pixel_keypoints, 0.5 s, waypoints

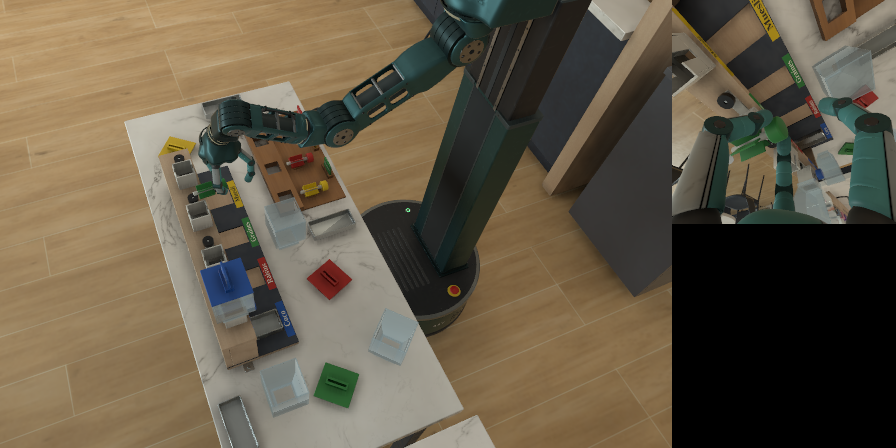R -271 -102 1385, -1 67 74, 79 46 -41, 51, tips 0 -24 152, 47 27 153, -19 11 153. Base. Camera 1347, 6 -55 -83

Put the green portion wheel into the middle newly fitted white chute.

R374401492373449490389464494t500509496i500500500m511494495 B500500500
